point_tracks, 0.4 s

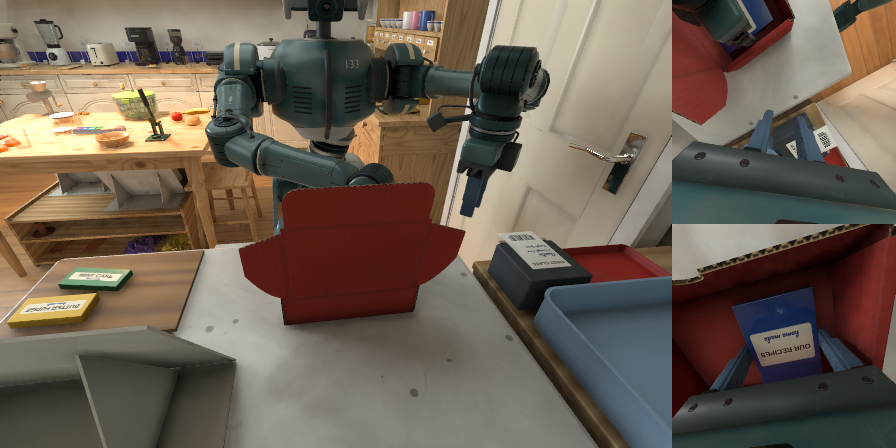R 55 115 614, 0 84 54, 99 -7 11, 89. L 234 -34 547, 0 83 56, 60 -44 66, 30. Base. Camera 448, 1 -84 -54
0: (366.7, 231.5, 0.548)
1: (335.2, 285.1, 0.608)
2: (390.6, 280.0, 0.620)
10: (489.5, 134.8, 0.480)
11: (474.9, 197.6, 0.564)
12: (465.6, 209.3, 0.530)
base: (0.000, 0.000, 0.000)

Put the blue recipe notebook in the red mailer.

0: (366.7, 232.5, 0.549)
1: (331.4, 286.3, 0.608)
2: (394.2, 280.5, 0.622)
10: (489.6, 135.5, 0.480)
11: (475.0, 198.2, 0.564)
12: (465.6, 209.9, 0.530)
